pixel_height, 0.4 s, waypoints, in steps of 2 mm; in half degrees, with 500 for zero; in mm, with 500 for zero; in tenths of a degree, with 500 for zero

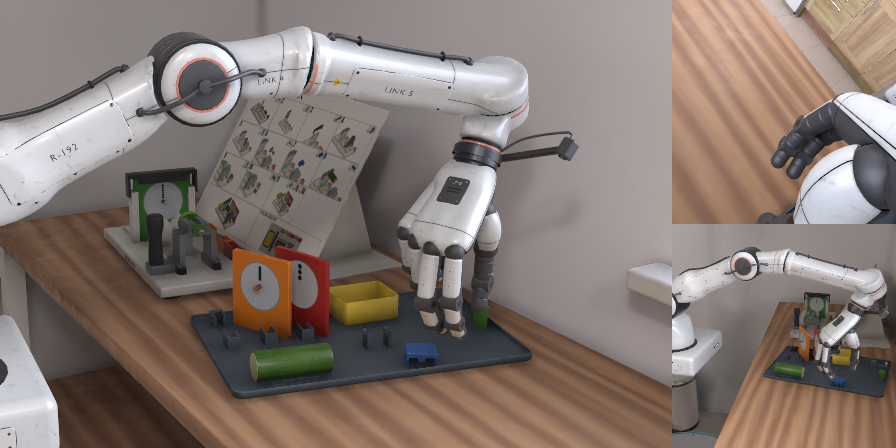R 180 521 1346, 11 99 13, -60 17 -78, 51, tips 21 30 177, 34 103 178, 9 103 178, -14 57 93, -30 55 84. Base. Camera 1450, 1 29 96, 100 -2 0

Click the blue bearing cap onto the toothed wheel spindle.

R442308459502556501501t500499499i500500500r500500499l500500500
